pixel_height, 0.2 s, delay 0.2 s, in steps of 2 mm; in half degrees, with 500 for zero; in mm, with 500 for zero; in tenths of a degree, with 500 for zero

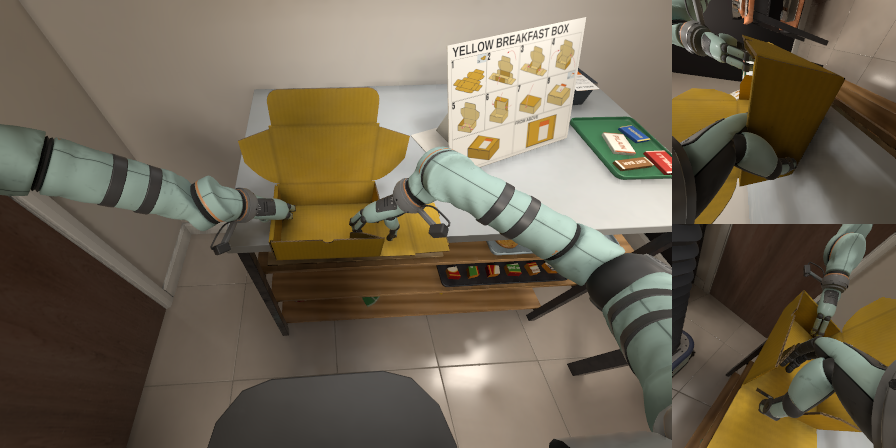R 84 505 332, 3 100 -1, -99 3 13, 50, tips 12 8 104, 18 71 105, 3 71 105. L -129 523 398, -8 85 52, -99 0 -15, 5, tips 10 -33 104, 18 -50 104, 4 -51 105. Base. Camera 1403, 0 81 58, 100 -1 0

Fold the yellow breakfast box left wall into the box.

R370239449500500500499t500500500i501499501m499500500 L278216437501500500495t504487496i500503499m500507498 B500500500
